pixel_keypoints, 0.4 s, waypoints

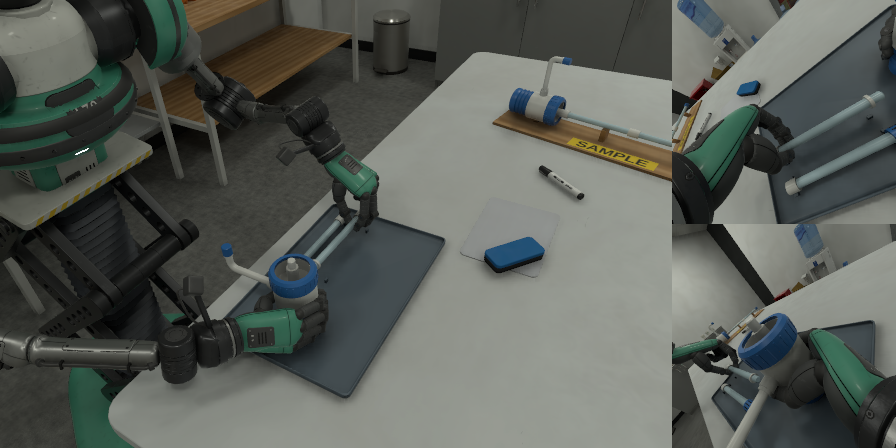R -56 116 842, 35 -35 87, 94 13 -33, 41, tips 16 19 122, 21 77 124, 5 73 125, -12 79 122, -27 83 109. L 37 -5 992, 4 79 61, -86 -29 43, 7, tips 15 -34 124, 24 -56 125, 9 -56 125, -9 -41 57, -21 -40 52. Base. Camera 667, -4 -78 -63

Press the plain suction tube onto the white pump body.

R433662502453600499479608505t504545483i500475495m500490497r500493499l500497500 L515387453502481423512485425t503471487i496515494m496514493r499499498l500499499 B500500500
